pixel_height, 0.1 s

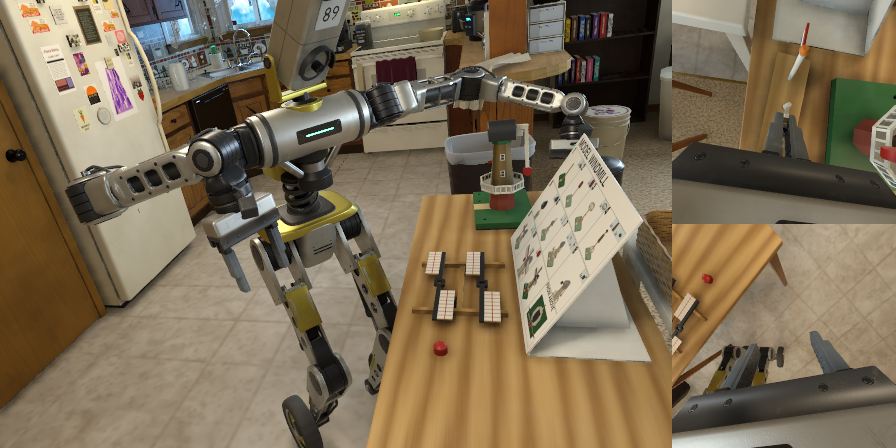R -184 393 671, 15 98 -9, -73 5 -68, 70. L 541 549 1162, -16 90 -40, -94 -1 34, 5. Base. Camera 624, -7 43 90, 99 16 0

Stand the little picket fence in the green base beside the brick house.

R263271231 L569183078500500500495 B500500500
